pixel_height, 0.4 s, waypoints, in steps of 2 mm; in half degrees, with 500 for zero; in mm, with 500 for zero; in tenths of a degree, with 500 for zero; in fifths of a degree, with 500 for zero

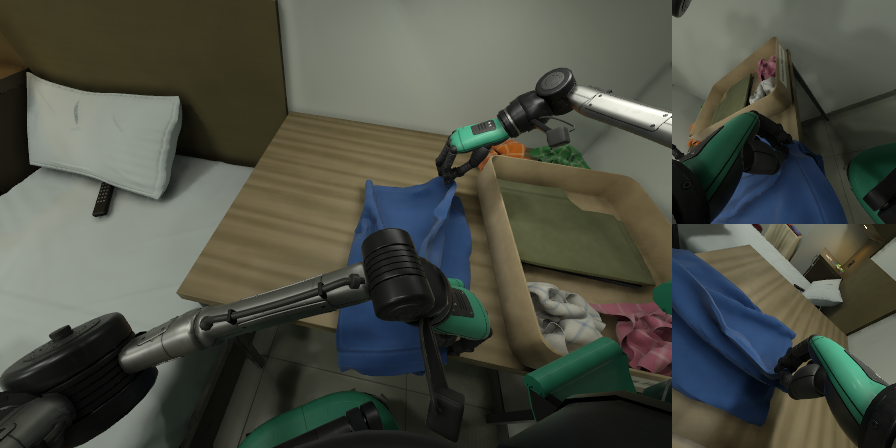R 286 383 457, 0 100 0, -99 1 16, 0, tips 14 51 120, 24 57 126, 4 59 126, -12 51 122, -28 53 109. L 170 398 107, 1 100 -1, -99 1 -11, 0, tips 14 -52 119, 27 -55 125, 4 -59 126, -13 -51 122, -27 -53 110. Base. Head -20 43. Camera 1266, 4 78 63, 100 -5 0

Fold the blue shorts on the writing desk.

R449198410500499500500t506522487i496480491m500487494r500501500l500500500 L435350412500500501500t506478486i493518491m500512494r500500500l500500500 B500500500 E501500
